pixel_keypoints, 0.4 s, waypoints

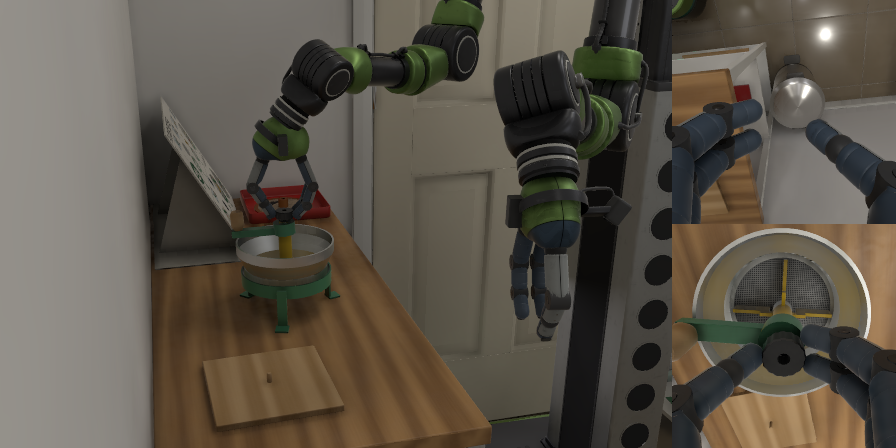R -85 -25 1233, 2 94 35, 99 -7 13, 26, tips 0 -23 145, 12 20 146, -12 20 146. L 216 96 793, 1 94 34, 4 34 -94, 30, tips 0 24 146, 12 -23 147, -12 -23 147. Base. Camera 569, -1 -94 -34

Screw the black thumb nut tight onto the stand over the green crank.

R444370501439477498454474502t500510496i500493498m500493498 L710474500708652497693617503i500500500m500500500 B500500500
